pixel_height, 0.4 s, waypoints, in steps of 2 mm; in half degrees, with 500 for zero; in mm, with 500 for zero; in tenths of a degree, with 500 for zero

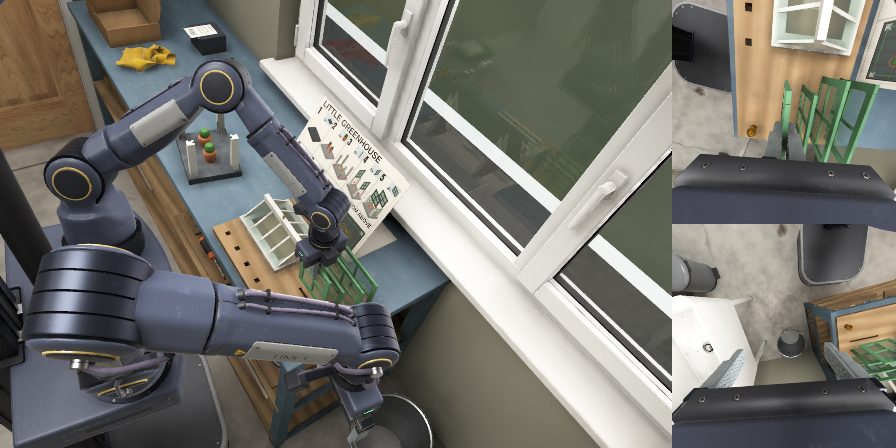R 123 739 259, 0 100 0, -42 0 91, 110. L 97 915 626, 0 100 0, 82 0 57, 5. Base. Camera 1845, 12 76 64, 99 -16 0

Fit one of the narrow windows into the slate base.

R338399553500500500500 L300233487500482500495 B500500500
